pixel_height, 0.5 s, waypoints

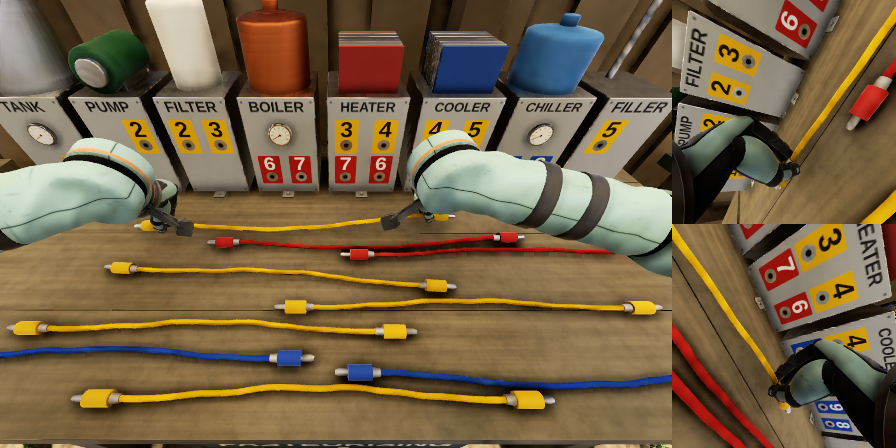R 162 350 369, 33 94 8, -8 -6 100, 6, tips 13 31 104, 18 48 106, 3 52 106. L -294 350 346, -34 94 4, 3 5 -100, 7, tips 12 -29 104, 16 -46 105, 3 -50 105. Base. Head 0 27. Camera 391, 0 71 70, 100 0 0

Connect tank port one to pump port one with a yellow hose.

R439194114500453500494t502520492i498485493m501492497 L151201114500551500493t502483494i501513495m501506498 B500500500 E500500
